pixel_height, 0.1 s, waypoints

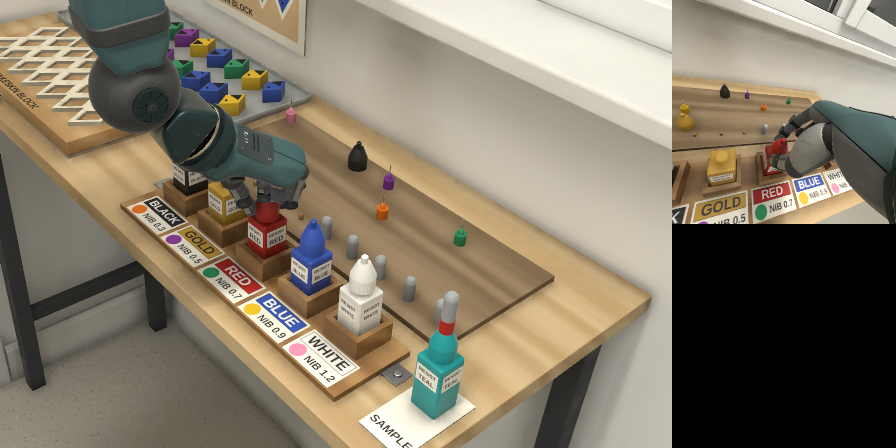R -44 519 754, -3 92 38, 100 -1 9, 7, tips 14 31 123, 22 63 125, 6 44 64. Camera 606, 3 58 81, 100 -6 0

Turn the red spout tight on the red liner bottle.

R265204090526522500493t511519493i497480492m500501499
